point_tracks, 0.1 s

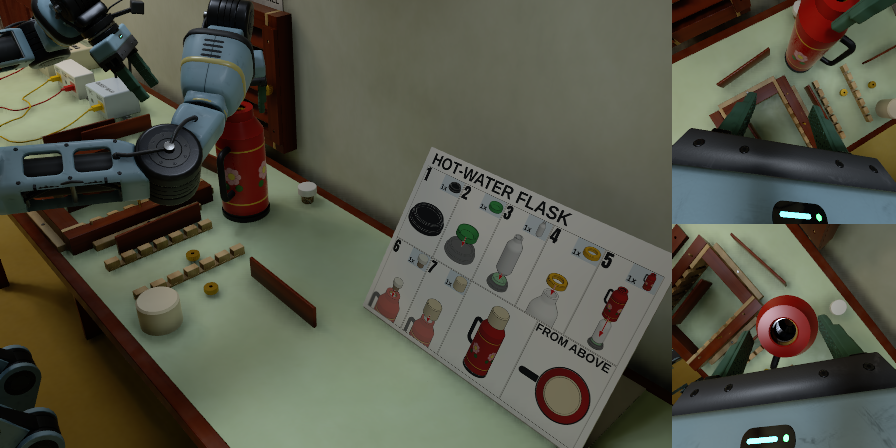R -196 -231 1271, -8 58 81, 98 -11 17, 86. L -383 -276 1301, 51 72 47, 1 54 -84, 70. Base. Camera 740, 0 -84 -54
0: (232.6, 58.7, 1.173)
1: (208.7, 108.6, 1.262)
2: (262.5, 104.4, 1.280)
10: (105.5, 35.9, 1.245)
11: (140.3, 94.9, 1.263)
12: (151.0, 78.7, 1.339)
base: (0.000, 0.000, 0.000)

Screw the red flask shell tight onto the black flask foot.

0: (235.2, 52.2, 1.189)
1: (210.8, 111.8, 1.252)
2: (259.3, 101.5, 1.294)
10: (105.4, 35.8, 1.245)
11: (140.2, 94.8, 1.263)
12: (150.9, 78.7, 1.339)
